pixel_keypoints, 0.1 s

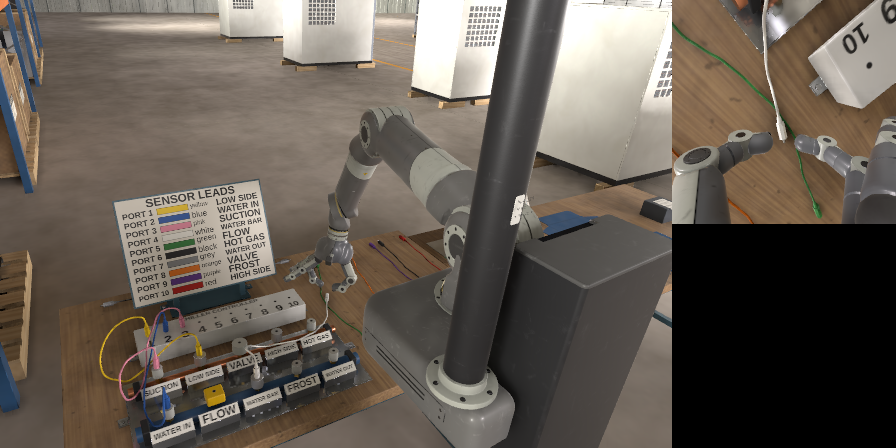R -27 197 1487, -17 91 38, -96 -25 15, 26, tips 0 -26 158, 30 124 158, 0 23 160, -30 124 157. Base. Camera 898, 3 -89 -45

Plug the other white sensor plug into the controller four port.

R499551511496604508485599506t500500500i500502499m500501500r500500500 B500500500
